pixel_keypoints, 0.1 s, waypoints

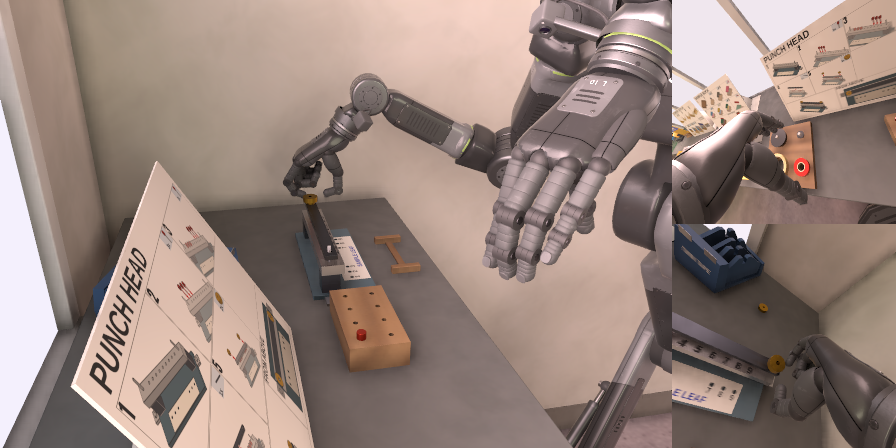R -40 -49 1092, 2 92 39, -100 3 -3, 18, tips 17 24 106, 17 71 108, 7 44 74, -10 40 66, -21 39 60. L 178 12 482, 2 92 40, 82 -24 52, 96, tips 15 12 123, 21 -106 124, 4 -106 125, -13 -107 122, -28 -104 102. Base. Camera 462, -1 -92 -40

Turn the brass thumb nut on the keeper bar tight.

R465373482476465483460466483t500501500i500498499m500500500r500500499l501500499 L728307502746493502663545502
